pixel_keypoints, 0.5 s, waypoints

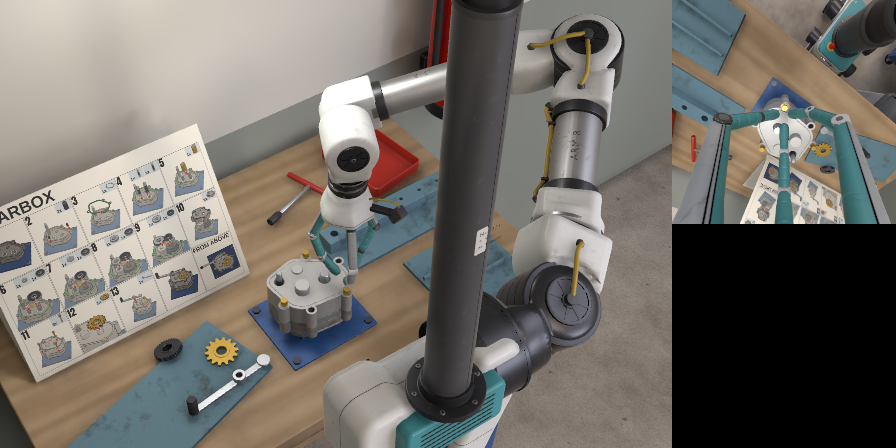R 15 79 1533, -1 67 74, -76 47 -44, 16, tips 0 -15 199, 12 7 199, -12 7 199. Base. Camera 1342, 1 -68 -74

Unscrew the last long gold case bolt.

R511524519517590516501598520t500500500i500500500m499500500 B500500500
